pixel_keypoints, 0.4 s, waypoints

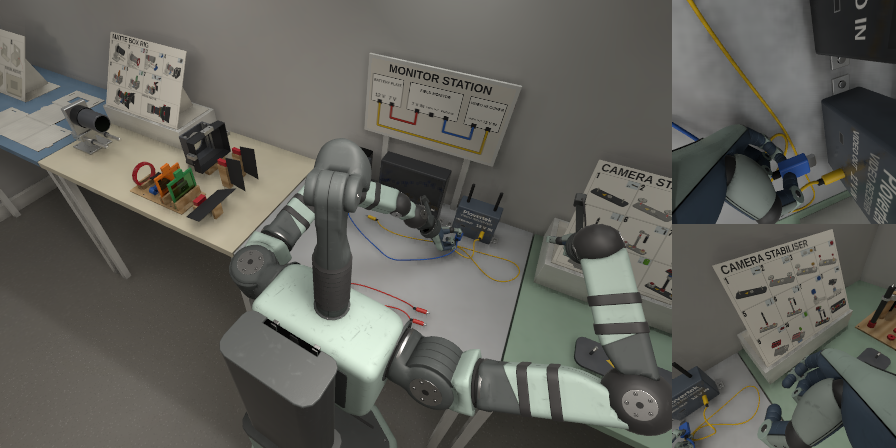R 495 41 868, -28 -3 96, 93 22 28, 13, tips 14 21 91, 14 57 92, 5 37 62, -9 34 55. L 392 44 1221, 99 1 14, 10 -75 -65, 2, tips 14 -30 91, 16 -50 91, 6 -38 53, -9 -36 47. Base. Camera 955, 1 -70 -71

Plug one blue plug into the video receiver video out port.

R769533499714523500724527498t500500500i499501500m500500500r500500499 L589514512626513514625516509t501496498i501504498m500500501r500500501 B500500500
